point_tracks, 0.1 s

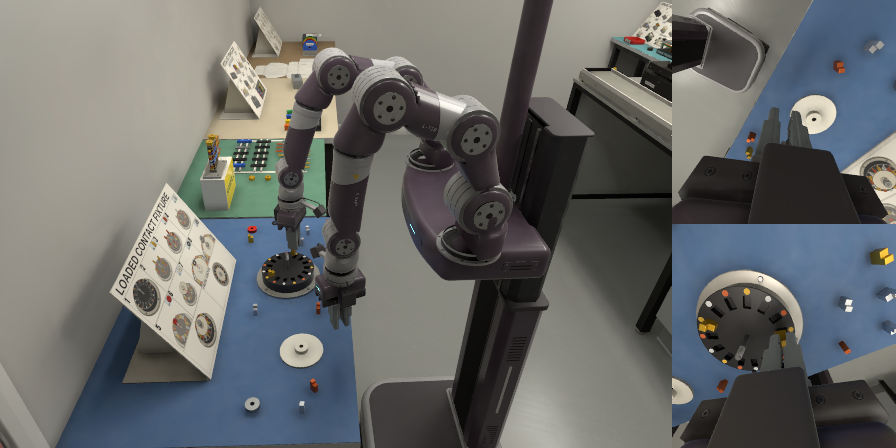R -117 54 1340, 1 82 57, 28 -55 79, 7. L 8 207 1040, -1 83 56, -92 21 -32, 14. Base. Camera 877, 0 -83 -56
0: (290.5, 206.0, 1.272)
1: (291.3, 245.1, 1.330)
2: (294.7, 239.5, 1.351)
10: (339.4, 276.5, 0.973)
11: (331.4, 320.9, 1.035)
12: (345.8, 316.6, 1.046)
base: (0.000, 0.000, 0.000)

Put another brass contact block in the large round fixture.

0: (290.6, 207.5, 1.275)
1: (291.8, 245.8, 1.335)
2: (294.3, 241.5, 1.351)
10: (339.3, 276.4, 0.973)
11: (331.3, 320.9, 1.035)
12: (345.8, 316.5, 1.046)
